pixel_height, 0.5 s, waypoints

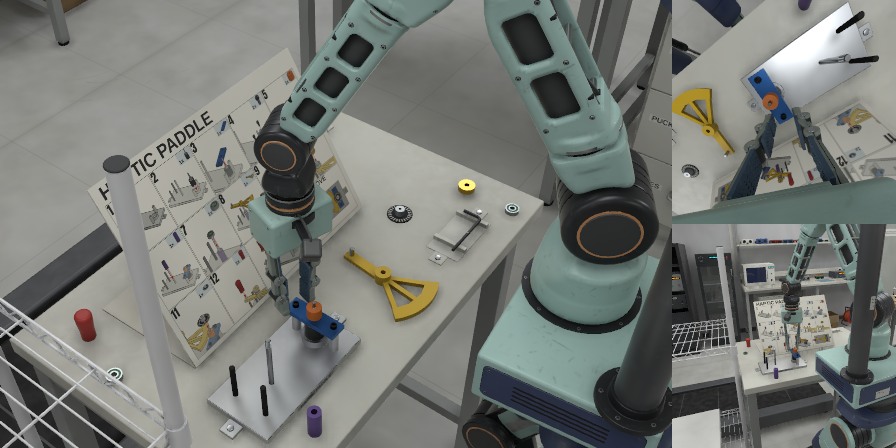R -60 924 825, 0 100 1, -81 0 -59, 30. Base. Camera 1008, 0 69 72, 100 0 0

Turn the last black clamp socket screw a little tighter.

R307300084500468500501 B500500500
